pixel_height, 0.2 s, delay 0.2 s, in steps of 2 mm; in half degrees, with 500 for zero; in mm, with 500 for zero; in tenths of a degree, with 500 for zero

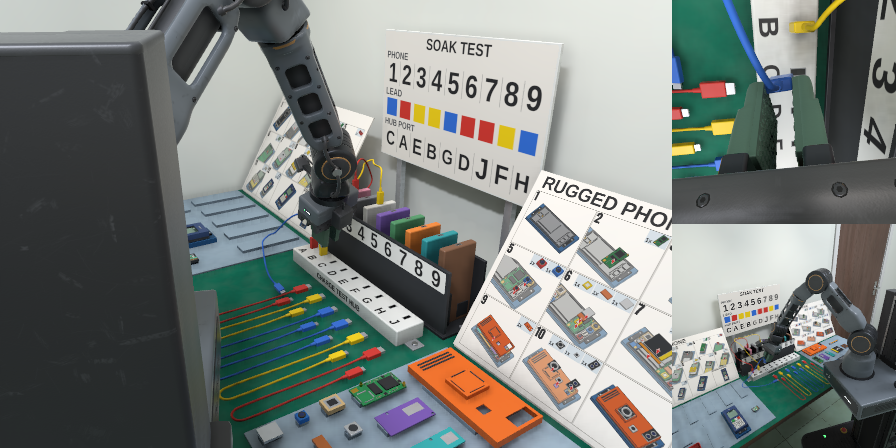R -19 407 903, -8 92 39, 75 -20 63, 15. Base. Camera 1307, 0 39 92, 100 0 0

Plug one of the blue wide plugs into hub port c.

R332244438511514518485 B500500500
